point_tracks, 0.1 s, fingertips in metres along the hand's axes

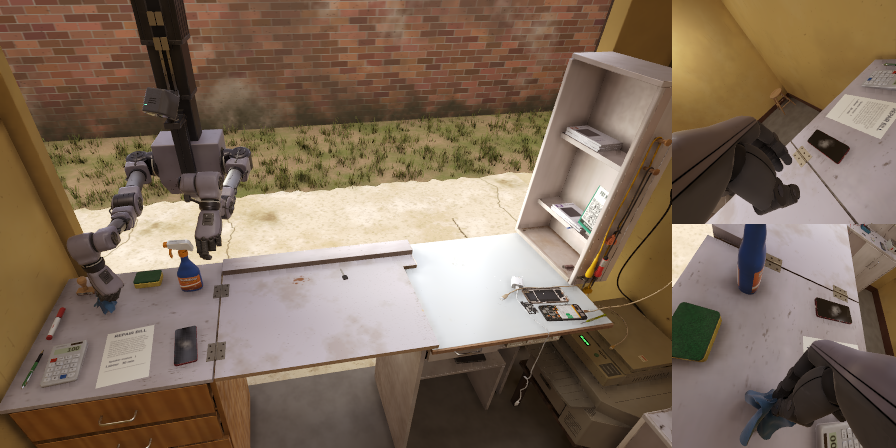R -782 245 1354, -47 66 58, 84 53 7, 0, tips 14 36 125, 21 49 125, 5 48 125, -12 43 56, -28 40 51. L -415 90 1279, 0 82 57, -1 -57 82, 26, tips 15 -26 125, 22 -67 126, 5 -67 125, -11 -40 66, -27 -37 59. Base. Camera 1086, 0 -82 -57
0: (112.3, 273.8, 1.284)
1: (104.9, 292.9, 1.354)
2: (110.1, 295.9, 1.355)
3 thumb: (0.014, 0.036, 0.125)
4 index: (0.021, 0.049, 0.125)
5 middle: (0.005, 0.048, 0.125)
6 ring: (-0.012, 0.043, 0.056)
7 little: (-0.028, 0.040, 0.051)
10: (200.0, 220.2, 1.211)
11: (209.0, 246.5, 1.298)
12: (205.3, 255.3, 1.260)
13 thumb: (0.015, -0.026, 0.125)
14 index: (0.022, -0.067, 0.126)
15 middle: (0.005, -0.067, 0.125)
16 ring: (-0.011, -0.040, 0.066)
17 little: (-0.027, -0.037, 0.059)
base: (0.000, 0.000, 0.000)

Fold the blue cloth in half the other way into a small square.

0: (114.3, 273.4, 1.296)
1: (102.0, 292.4, 1.355)
2: (107.4, 295.3, 1.359)
3 thumb: (0.017, 0.059, 0.117)
4 index: (0.020, 0.039, 0.121)
5 middle: (0.005, 0.040, 0.121)
7 little: (-0.027, 0.040, 0.051)
10: (200.1, 220.2, 1.211)
11: (209.0, 246.4, 1.298)
12: (205.3, 255.3, 1.260)
13 thumb: (0.015, -0.027, 0.125)
14 index: (0.023, -0.067, 0.126)
16 ring: (-0.012, -0.040, 0.065)
